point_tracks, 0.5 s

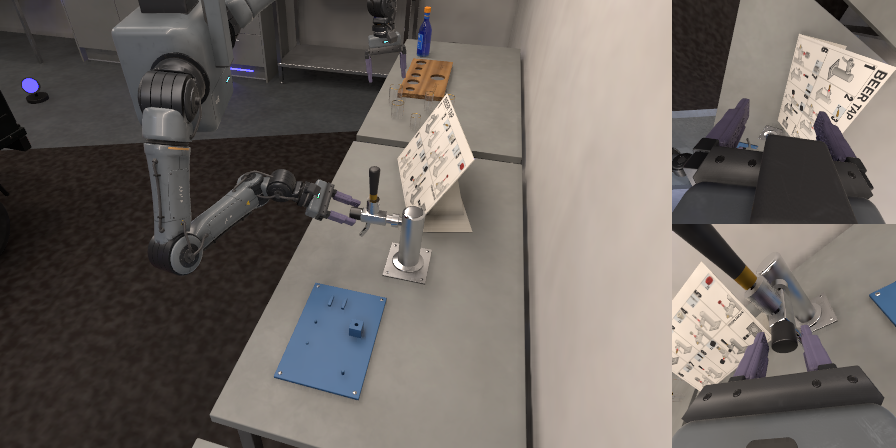R 46 -32 1274, 93 34 18, -25 89 -38, 47. L 161 -470 1470, 13 83 55, 99 -11 -6, 94. Base. Camera 942, -1 -76 -64
0: (311.0, 196.2, 1.253)
1: (354.7, 200.8, 1.287)
2: (348.9, 222.2, 1.262)
10: (383.2, 34.7, 1.404)
11: (403.8, 72.2, 1.466)
12: (367.8, 76.8, 1.473)
base: (0.000, 0.000, 0.000)

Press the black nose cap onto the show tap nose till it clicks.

0: (298.5, 192.8, 1.255)
1: (342.5, 197.3, 1.289)
2: (336.4, 218.9, 1.263)
